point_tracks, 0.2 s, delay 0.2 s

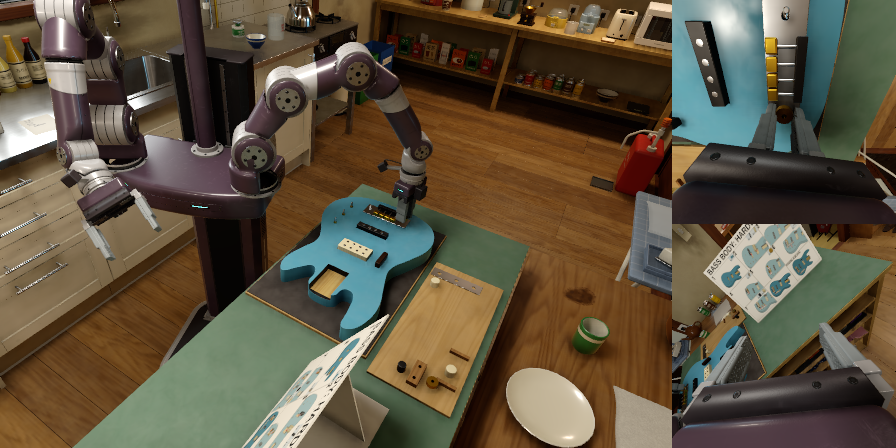R -412 31 885, 58 80 -16, -81 55 -19, 94. L 198 -26 1271, -6 79 61, 66 -43 62, 24. Base. Camera 1684, 6 -79 -61
0: (101.7, 191.7, 0.905)
1: (156.0, 222.9, 0.896)
2: (105.2, 254.5, 0.875)
10: (410.3, 178.8, 1.198)
11: (407.5, 211.0, 1.285)
12: (399.0, 217.3, 1.257)
base: (0.000, 0.000, 0.000)

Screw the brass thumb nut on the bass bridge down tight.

0: (101.6, 191.8, 0.905)
1: (156.0, 223.0, 0.896)
2: (105.2, 254.6, 0.874)
10: (410.2, 178.8, 1.198)
11: (409.3, 214.5, 1.272)
12: (396.7, 213.7, 1.270)
base: (0.000, 0.000, -0.001)
